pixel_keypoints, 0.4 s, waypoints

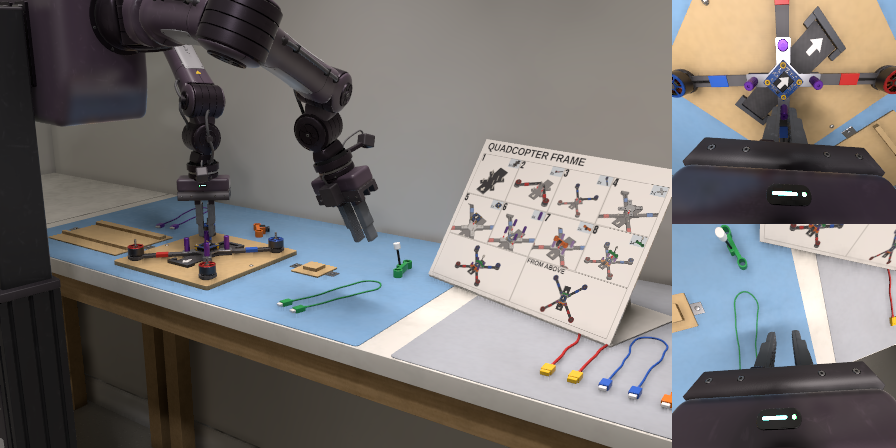R 51 18 1310, 39 88 28, 67 -6 -74, 22. L -286 14 1619, 0 96 27, -100 2 -6, 10. Base. Camera 494, -1 -96 -26

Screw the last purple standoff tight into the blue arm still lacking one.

R501424500519514500535512500 L369429500369506505373509495 B500500500
